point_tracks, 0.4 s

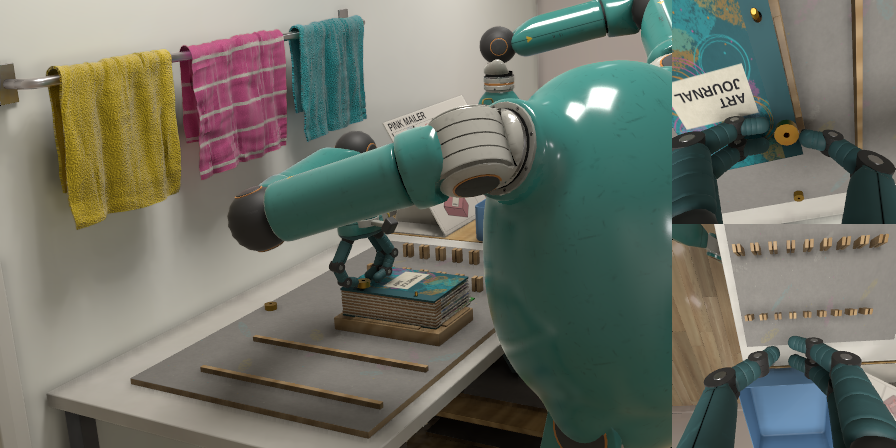R 330 -120 1997, 7 96 25, -84 -9 54, 8, tips 0 -13 145, 12 13 147, -12 12 146. L 49 105 1748, 7 97 25, -76 21 -62, 29, tips 0 24 129, 12 -22 131, -12 -22 131. Base. Camera 655, -7 -96 -26
0: (498.7, 103.0, 1.967)
1: (506.8, 163.2, 1.989)
2: (493.5, 162.5, 2.005)
3: (0.000, -0.013, 0.145)
4: (0.012, 0.013, 0.147)
5: (-0.012, 0.012, 0.146)
10: (358.9, 216.5, 1.718)
11: (352.8, 286.5, 1.733)
12: (373.4, 279.5, 1.763)
13: (0.000, 0.024, 0.129)
14: (0.012, -0.022, 0.131)
15: (-0.012, -0.022, 0.131)
base: (0.000, 0.000, 0.000)

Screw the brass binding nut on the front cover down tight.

0: (498.7, 102.9, 1.966)
1: (506.8, 163.1, 1.989)
2: (493.5, 162.4, 2.005)
3: (0.000, -0.014, 0.145)
4: (0.012, 0.012, 0.147)
5: (-0.012, 0.012, 0.147)
10: (358.0, 216.6, 1.715)
11: (355.3, 285.5, 1.735)
12: (369.5, 280.7, 1.756)
13: (0.000, 0.013, 0.129)
14: (0.012, -0.011, 0.131)
15: (-0.012, -0.011, 0.131)
